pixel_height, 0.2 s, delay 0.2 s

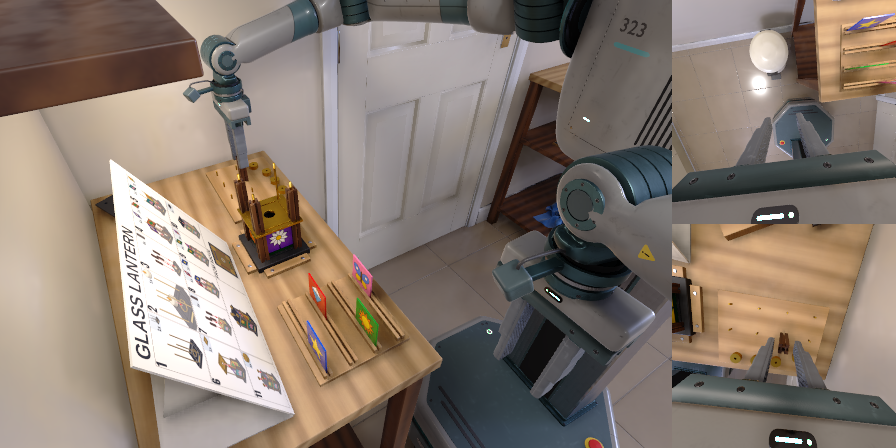R -250 554 886, -1 100 0, -51 0 86, 36. L 224 451 251, 0 100 0, -50 0 86, 46. Base. Camera 630, 0 66 75, 100 1 0

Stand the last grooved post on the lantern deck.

R238154088500500500474 L522365178 B500500500
